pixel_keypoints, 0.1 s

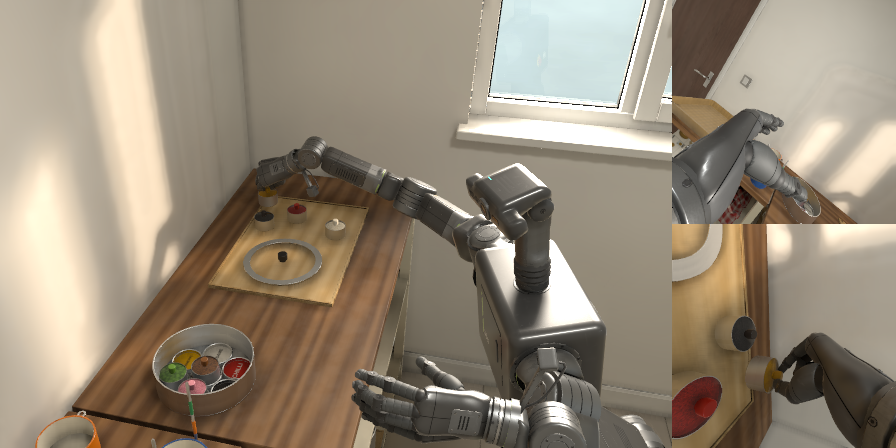R -203 -108 1864, -23 28 93, -94 17 -28, 3, tips 15 34 124, 16 59 126, 6 44 69, -10 40 61, -21 39 56. L 81 205 875, -62 -30 73, 77 -5 64, 96, tips 15 12 123, 21 -106 124, 4 -106 125, -13 -107 122, -28 -104 102. Base. Camera 1858, 1 -85 -53

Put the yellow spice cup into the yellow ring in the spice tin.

R434417472429439473424440474t501511497i501488496m500500497r500500498l500500498 L622785500585706500526732500 B500500500
